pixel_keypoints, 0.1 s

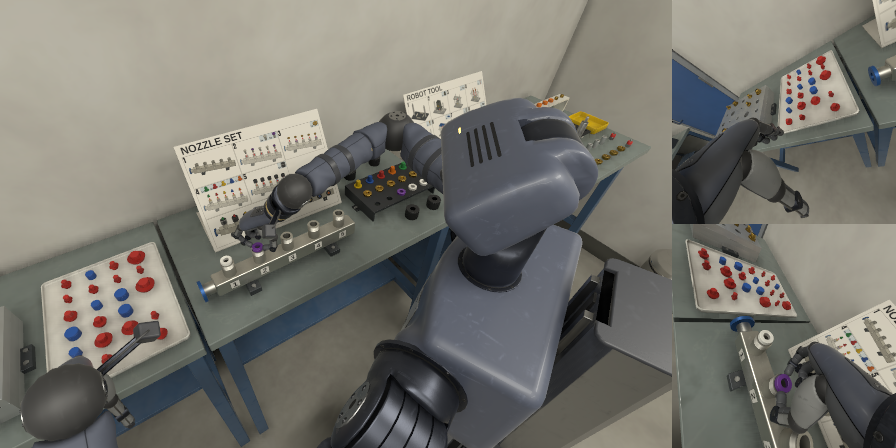R -193 61 880, -1 71 70, -96 -19 18, 14, tips 17 26 107, 18 67 108, 6 45 64, -10 43 57, -21 41 52. L -366 276 561, -1 71 70, 83 40 -40, 96, tips 15 12 123, 21 -106 124, 4 -106 125, -13 -107 122, -28 -104 102. Base. Camera 761, 1 -71 -70

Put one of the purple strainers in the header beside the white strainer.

R415482500430537500415533501t499494500i499506500m500499503r500500502l500500502 L231708500 B500500500
